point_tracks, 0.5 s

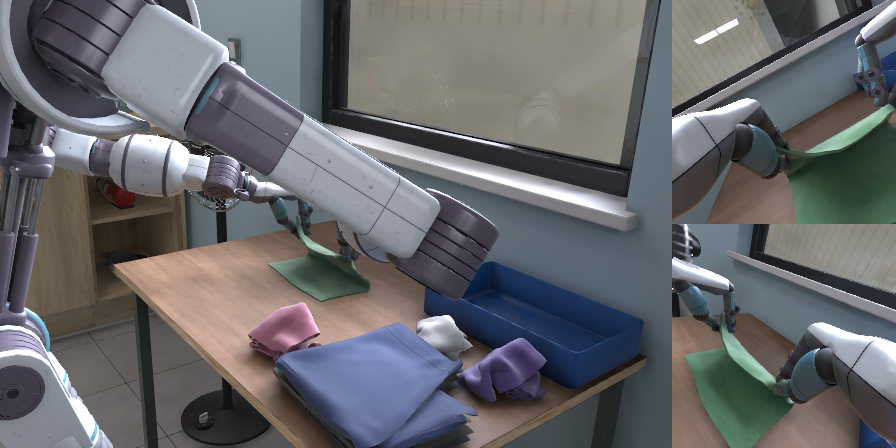R 29 64 1478, -14 78 60, 46 -49 74, 0, tips 20 46 154, 28 60 154, 6 60 153. L -85 14 1643, 40 83 39, -79 53 -31, 0, tips 20 -46 154, 28 -63 155, 7 -60 154. Base. Camera 619, 2 -95 -31
0: (356.0, 209.1, 1.406)
1: (345.8, 252.9, 1.471)
2: (349.6, 248.4, 1.486)
3: (0.020, 0.046, 0.154)
4: (0.028, 0.060, 0.154)
5: (0.006, 0.060, 0.153)
10: (281.4, 188.8, 1.596)
11: (298.7, 230.7, 1.640)
12: (305.0, 226.5, 1.646)
13: (0.020, -0.046, 0.154)
14: (0.028, -0.063, 0.155)
15: (0.007, -0.060, 0.154)
base: (0.000, 0.000, 0.000)

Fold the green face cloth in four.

0: (339.6, 223.4, 1.399)
1: (334.9, 266.9, 1.466)
2: (338.0, 261.6, 1.481)
3: (0.025, 0.076, 0.141)
4: (0.029, 0.041, 0.146)
5: (0.007, 0.053, 0.150)
10: (268.7, 202.9, 1.583)
11: (291.3, 240.9, 1.635)
12: (297.2, 235.8, 1.640)
13: (0.025, -0.077, 0.141)
14: (0.029, -0.043, 0.146)
15: (0.007, -0.051, 0.149)
